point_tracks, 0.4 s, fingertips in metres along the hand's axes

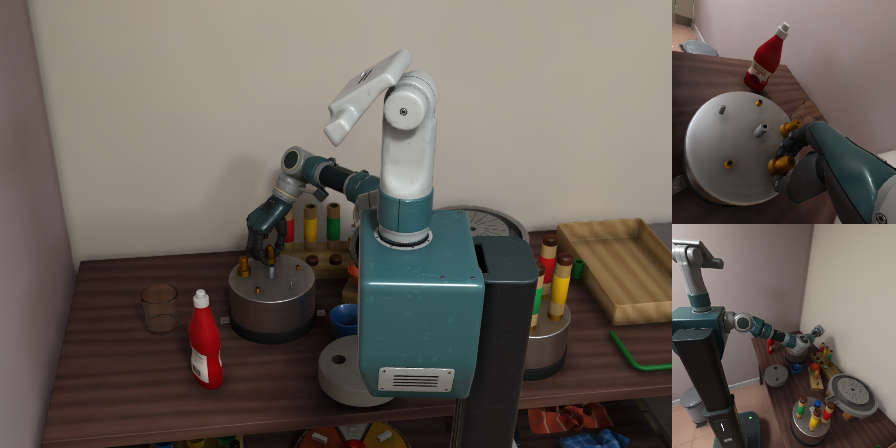R -154 72 1957, -1 86 51, -79 30 -53, 22, tips 13 27 124, 24 65 125, 6 64 125, -10 40 61, -21 40 56. Base. Camera 2010, 1 -86 -51
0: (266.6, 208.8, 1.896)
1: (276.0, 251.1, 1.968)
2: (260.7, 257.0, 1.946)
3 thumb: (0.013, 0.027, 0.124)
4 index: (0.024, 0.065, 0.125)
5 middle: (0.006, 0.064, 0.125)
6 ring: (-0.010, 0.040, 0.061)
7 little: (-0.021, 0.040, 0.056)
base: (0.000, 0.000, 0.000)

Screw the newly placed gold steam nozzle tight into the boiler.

0: (267.6, 208.2, 1.896)
1: (274.8, 254.1, 1.955)
2: (263.1, 252.9, 1.959)
3 thumb: (0.018, 0.045, 0.119)
4 index: (0.023, 0.058, 0.123)
5 middle: (0.005, 0.056, 0.122)
6 ring: (-0.010, 0.041, 0.058)
7 little: (-0.021, 0.040, 0.053)
